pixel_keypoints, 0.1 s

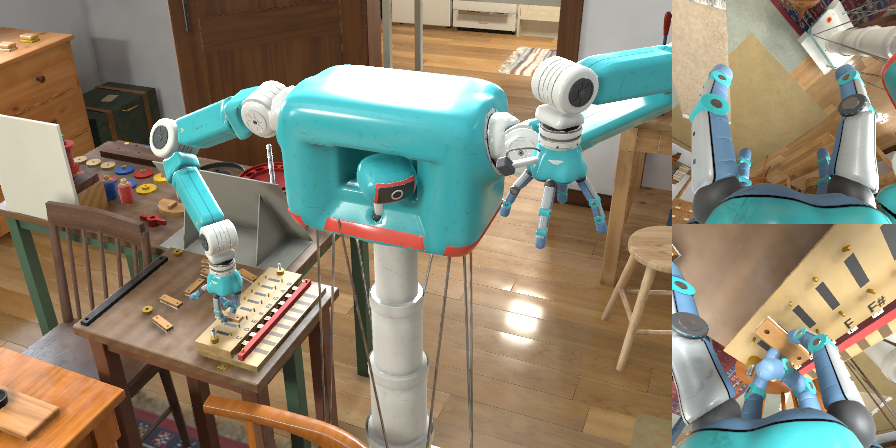R -256 213 1829, 3 85 52, 89 21 -40, 71, tips 0 -101 103, 15 0 125, 0 -17 79, -14 0 125. L 332 -9 1179, 6 87 50, -89 -18 41, 126, tips 0 73 123, 73 0 123, 0 -73 123, -73 0 123. Base. Camera 1162, -6 -86 -50

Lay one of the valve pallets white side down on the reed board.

R387571500376624500410640499t500500500i488500495m500500500r512500494 L720383500 B500500500
